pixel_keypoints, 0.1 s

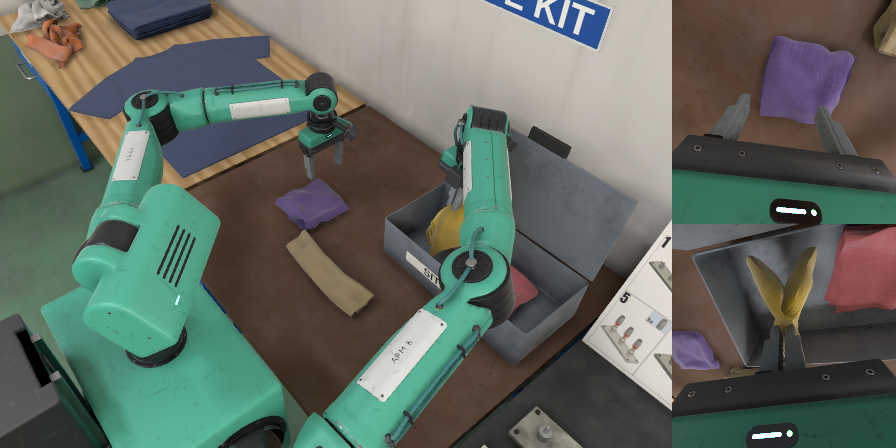R 256 -45 1219, -11 66 74, 61 64 -47, 4. L -28 -143 1391, 3 70 71, -78 47 -43, 76. Base. Camera 1012, -2 -70 -71

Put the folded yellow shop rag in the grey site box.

R633412506612465507622479505 L487353504472424505504400504 B500500500
